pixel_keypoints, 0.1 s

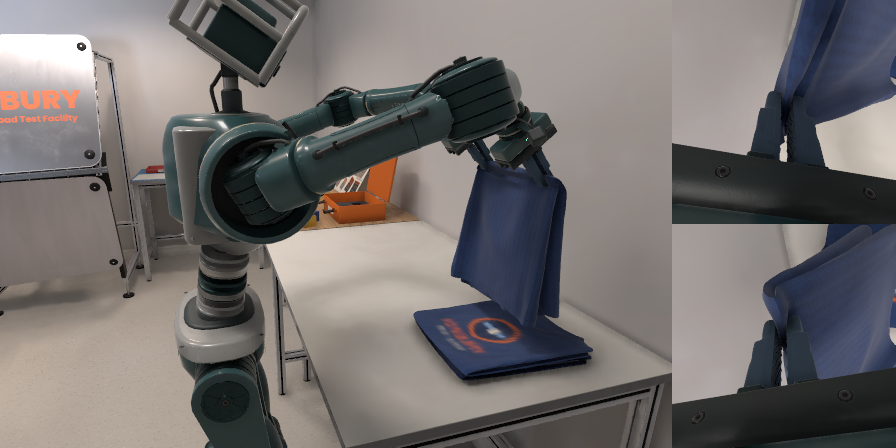R 413 -92 853, 61 70 38, -75 66 -2, 7. L 365 -151 1044, 61 69 39, -74 67 -2, 7. Base. Camera 581, -1 -96 -28

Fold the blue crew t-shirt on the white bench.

R686364495719425495711436496 L628353498653411498658403497
